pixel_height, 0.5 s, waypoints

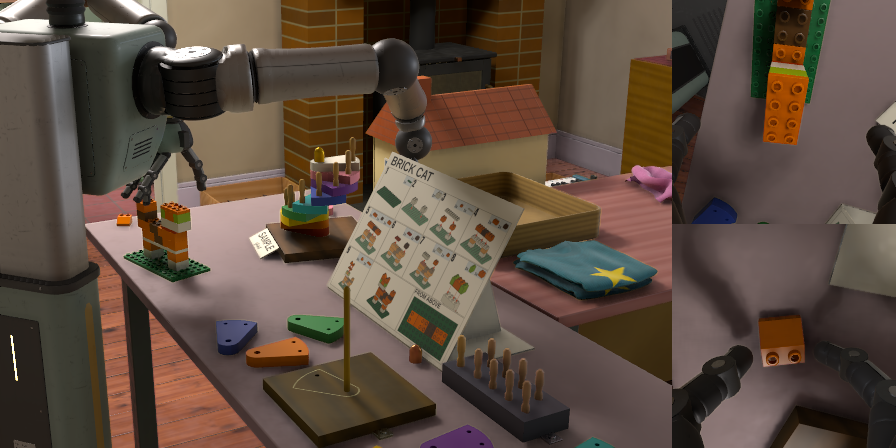R 147 727 1972, -5 100 -5, -73 -8 -68, 43, tips 0 -32 145, 23 103 129, 0 29 147, -23 99 132. L -336 580 1927, 0 100 0, 71 0 71, 119, tips 0 70 146, 23 -101 131, 0 -67 147, -23 -103 129. Base. Camera 757, 0 32 95, 100 1 0

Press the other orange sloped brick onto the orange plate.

R405252020500500500468t500531490i500494505m500459483r500497503 L172180181498448501467t500485499i500498499m500520499r500500500 B500500500
